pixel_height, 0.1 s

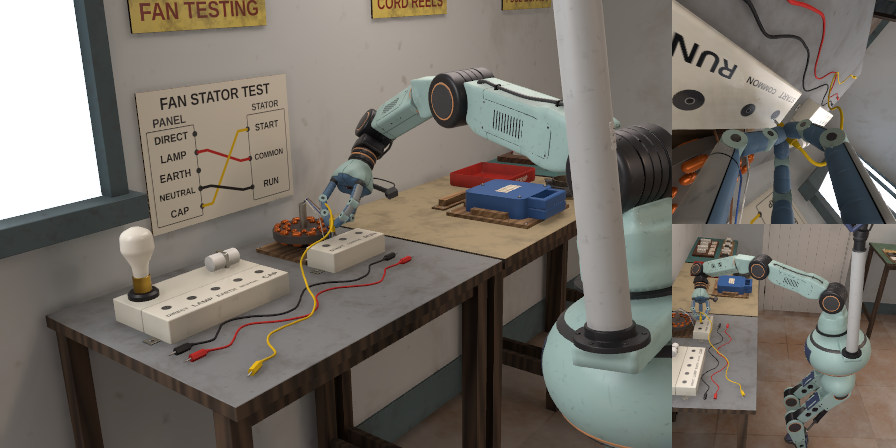R -24 427 1482, -41 68 -61, -37 -74 -57, 0, tips 0 -5 142, 9 2 144, -10 2 144. Base. Camera 517, -1 28 96, 100 5 0

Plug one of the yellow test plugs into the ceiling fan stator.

R329224086501499500507t500511493i478490485m522490485 B500500500
